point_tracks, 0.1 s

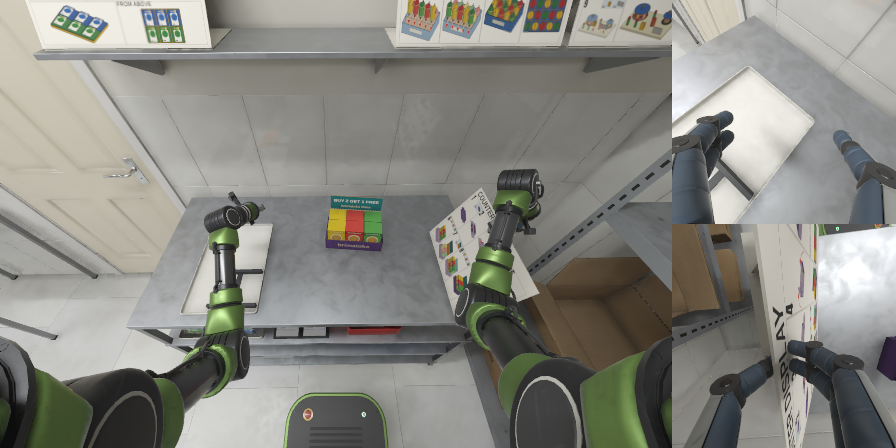R 541 37 809, -1 63 77, -100 -1 0, 0, tips 0 -5 143, 12 11 145, -12 11 146. L -338 -24 924, -34 9 93, 79 -51 34, 109, tips 0 64 146, 12 -63 147, -12 -63 147. Base. Head 0 50. Camera 1749, 0 -64 -77
0: (520.2, 209.6, 0.716)
1: (501.8, 234.2, 0.809)
2: (495.7, 234.1, 0.809)
3: (0.000, -0.005, 0.143)
4: (0.012, 0.011, 0.145)
5: (-0.012, 0.011, 0.146)
10: (245.4, 212.6, 0.811)
11: (260.6, 208.3, 0.946)
12: (229.2, 225.4, 0.902)
13: (0.000, 0.064, 0.146)
14: (0.012, -0.063, 0.147)
15: (-0.012, -0.063, 0.147)
base: (0.000, 0.000, 0.000)
head: (0.000, 0.880)

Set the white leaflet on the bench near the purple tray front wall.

0: (512.9, 198.4, 0.677)
1: (494.7, 225.2, 0.771)
2: (488.4, 225.2, 0.771)
3: (0.000, 0.016, 0.130)
4: (0.012, -0.005, 0.137)
5: (-0.012, -0.008, 0.137)
10: (245.2, 212.6, 0.812)
11: (260.6, 208.3, 0.946)
12: (229.1, 225.5, 0.902)
13: (0.000, 0.063, 0.146)
14: (0.012, -0.062, 0.147)
